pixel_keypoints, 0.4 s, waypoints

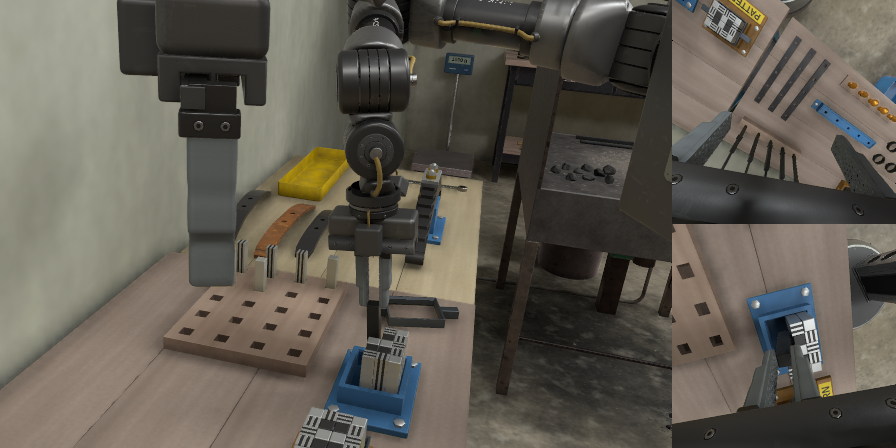R 51 98 860, 3 94 34, 97 5 -22, 16. L -68 -5 356, -8 93 36, 16 37 -91, 110. Base. Camera 537, 8 -93 -36

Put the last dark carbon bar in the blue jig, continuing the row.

R534522515523641513546645514 L379148500 B500500500
